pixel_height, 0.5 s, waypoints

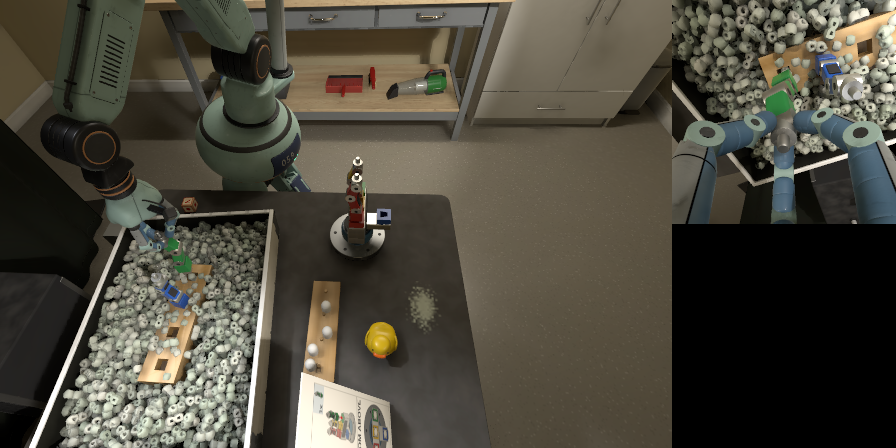R -395 567 393, 0 100 -1, -79 -1 -61, 18, tips 0 -16 146, 15 9 146, -16 9 146. Base. Camera 802, -4 81 59, 100 5 0

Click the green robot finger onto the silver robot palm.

R161228253500485500486t500511495i488491493m513493493
